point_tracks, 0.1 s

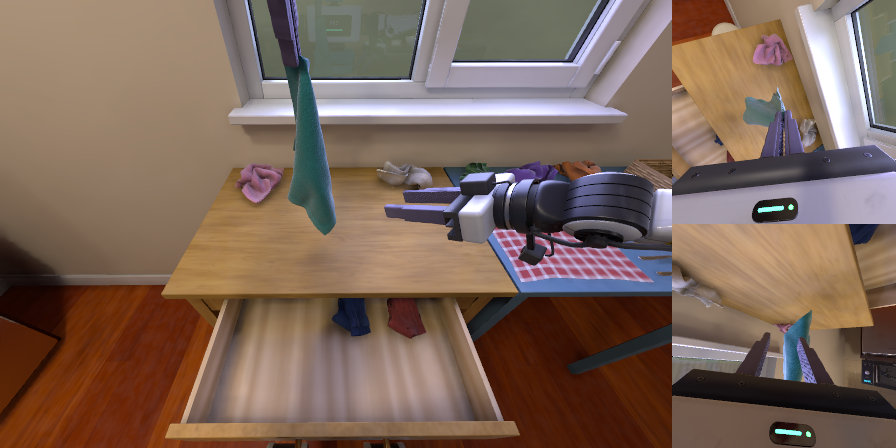R 127 -40 451, -61 -9 79, -71 50 -49, 51. L -71 -270 370, 0 32 95, 23 -92 31, 4. Base. Head 0 45. Camera 1289, 0 -71 -71
0: (465.3, 204.3, 0.357)
1: (410.4, 194.6, 0.469)
2: (389.5, 211.3, 0.434)
10: (270.8, -57.1, 0.256)
11: (292.5, 47.9, 0.374)
12: (288.1, 58.4, 0.366)
base: (0.000, 0.000, 0.000)
head: (-0.001, 0.785)

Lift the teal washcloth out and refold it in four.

0: (465.3, 204.2, 0.357)
1: (410.3, 194.6, 0.469)
2: (389.4, 211.3, 0.434)
10: (270.4, -57.2, 0.256)
11: (292.5, 48.1, 0.373)
12: (288.0, 56.8, 0.367)
